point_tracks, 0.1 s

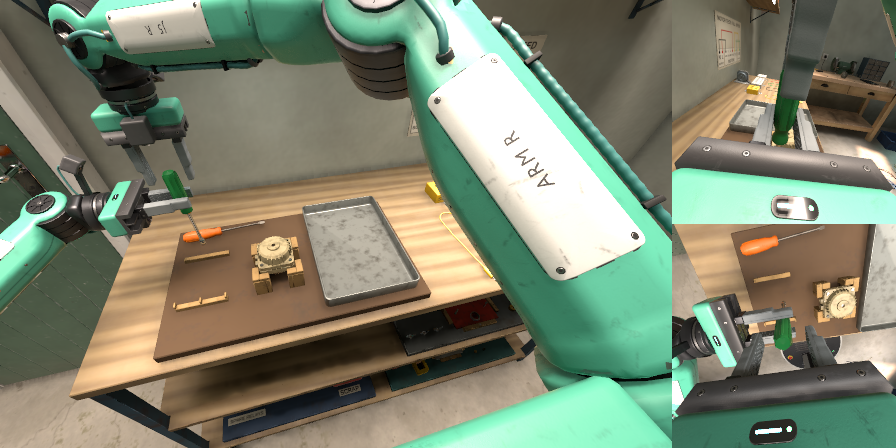R -296 -88 492, 1 73 68, 96 -19 19, 55. L -291 -50 529, 97 -19 18, 26 66 -71, 24. Base. Camera 582, 0 -73 -68
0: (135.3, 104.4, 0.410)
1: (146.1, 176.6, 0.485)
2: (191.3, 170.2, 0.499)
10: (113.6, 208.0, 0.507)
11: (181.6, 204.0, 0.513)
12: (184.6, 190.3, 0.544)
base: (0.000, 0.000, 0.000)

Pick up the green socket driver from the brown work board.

0: (140.3, 114.5, 0.420)
1: (150.2, 183.8, 0.495)
2: (194.4, 177.3, 0.509)
10: (113.5, 208.0, 0.506)
11: (182.4, 200.1, 0.521)
12: (183.8, 193.9, 0.535)
